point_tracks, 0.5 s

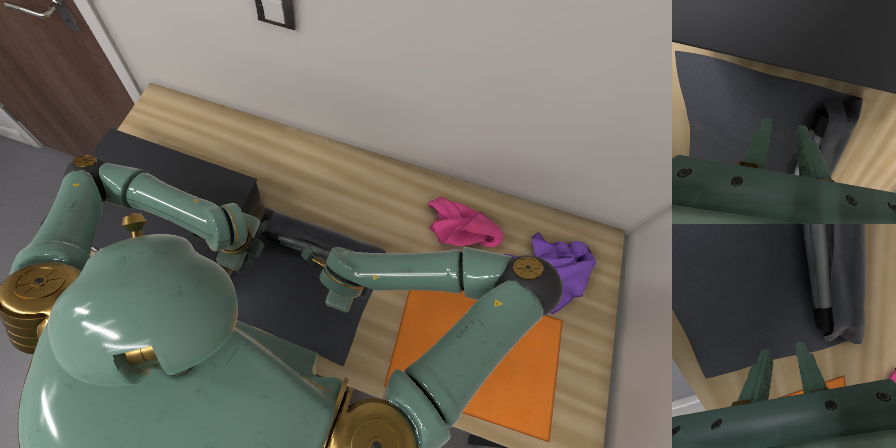R 23 141 977, 3 28 96, 35 -90 25, 29. L -191 64 1006, 5 28 96, 36 -90 25, 29. Base. Camera 1838, 2 -41 -91
0: (345.3, 279.0, 0.862)
1: (341.7, 298.4, 0.971)
2: (349.5, 277.2, 0.983)
10: (235.7, 238.3, 0.891)
11: (254.1, 241.8, 1.012)
12: (245.3, 261.8, 1.000)
base: (0.000, 0.000, 0.000)

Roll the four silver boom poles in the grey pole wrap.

0: (333.7, 309.9, 0.851)
1: (328.9, 332.6, 0.953)
2: (337.0, 311.0, 0.971)
10: (223.6, 268.5, 0.880)
11: (240.8, 275.0, 0.999)
12: (231.0, 295.1, 0.981)
